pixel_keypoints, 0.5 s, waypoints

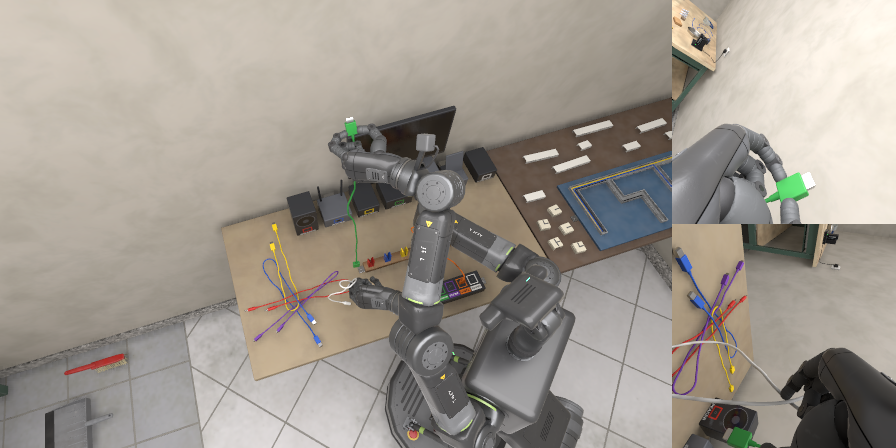R 78 173 1295, -22 -46 86, -96 26 -10, 29, tips 15 16 124, 15 77 125, 6 43 74, -10 40 66, -22 39 59. L 28 -183 868, -27 -76 59, 95 -30 5, 8, tips 19 -30 107, 19 -61 109, 7 -45 63, -10 -43 56, -22 -42 51. Base. Camera 1461, -4 -48 -88

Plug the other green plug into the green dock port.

R537625500531584500518589500t500500500i500501500m500500499r500500500l500500500 L532422500518357500508361500t501489495i502513492m500500500r500501501l500500500 B500500500
